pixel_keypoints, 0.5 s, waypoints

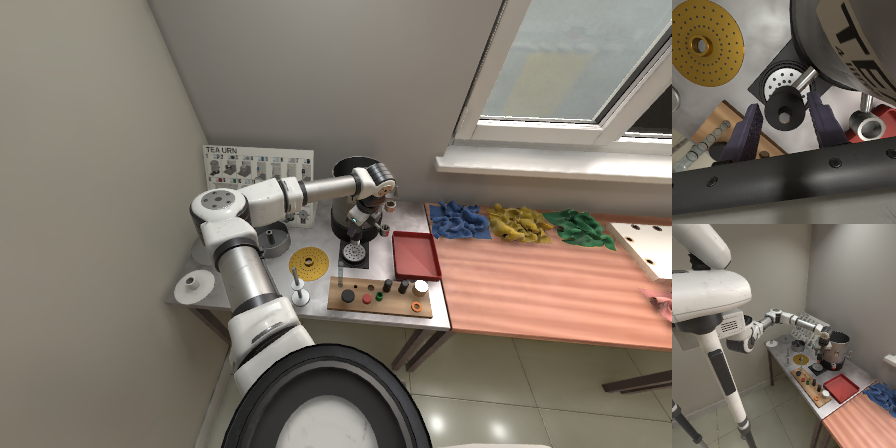R 65 13 780, -18 54 82, 63 -58 52, 47. Base. Camera 742, 0 -67 -74

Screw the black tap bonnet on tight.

R529472497513511507525497494 B500500500
